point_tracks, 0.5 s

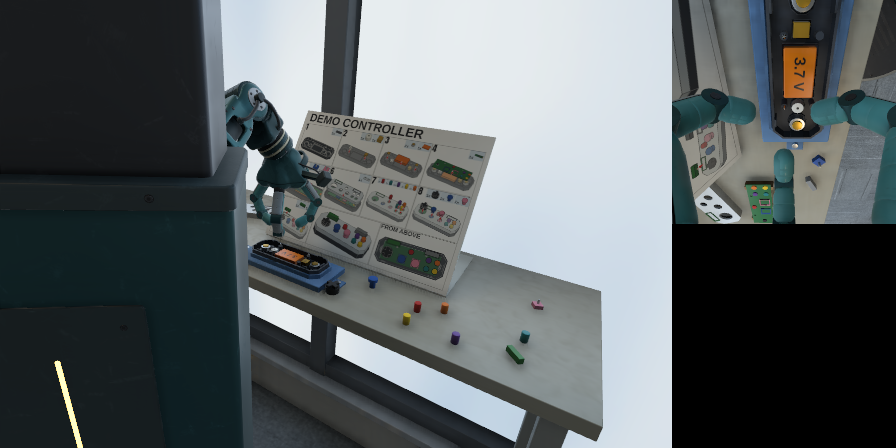R -103 10 764, -5 92 39, -89 13 -44, 49, tips 0 -33 138, 28 16 137, -28 16 137. Base. Camera 376, 6 -92 -38
0: (282.2, 168.1, 0.718)
1: (298.5, 225.6, 0.780)
2: (265.1, 230.5, 0.749)
3: (0.000, -0.033, 0.138)
4: (0.028, 0.016, 0.137)
5: (-0.028, 0.016, 0.137)
base: (0.000, 0.000, 0.000)

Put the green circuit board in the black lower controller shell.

0: (243.3, 156.8, 0.791)
1: (260.7, 210.2, 0.853)
2: (228.5, 214.1, 0.822)
3: (0.000, -0.034, 0.138)
4: (0.029, 0.016, 0.138)
5: (-0.028, 0.017, 0.137)
